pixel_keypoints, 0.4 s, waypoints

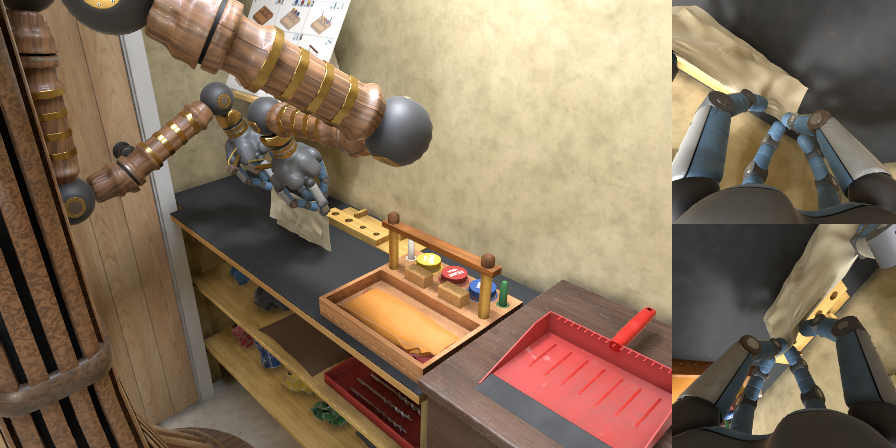R -50 -51 1388, 35 64 68, 78 -60 17, 0, tips 0 -7 177, 43 0 179, 0 12 181, -33 0 179. L -179 -114 1535, 39 68 62, -76 62 -19, 0, tips 0 9 178, 45 0 179, 0 -10 180, -45 0 179. Base. Camera 1531, -5 -89 -46

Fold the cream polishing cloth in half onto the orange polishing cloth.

R458435504471493501477486502t500502499i500500500m500492496r500500500 L411403503426460500434452502t500487492i500500500m500524484r500500500 B500500500
